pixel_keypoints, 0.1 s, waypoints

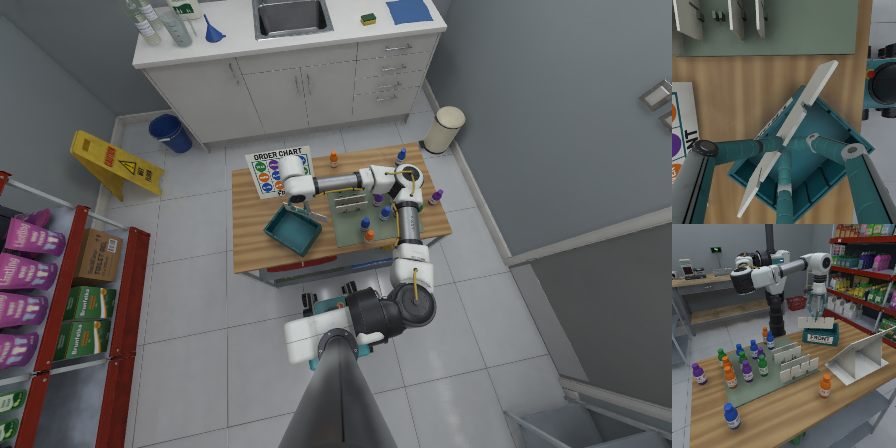R -137 -58 969, 0 37 93, -35 87 -34, 0, tips 0 -7 199, 4 3 199, -4 3 198. Base. Camera 1855, 0 -37 -93

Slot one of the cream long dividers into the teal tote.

R449474488457487493453499486t500518493i479485488m521486489 B500499500
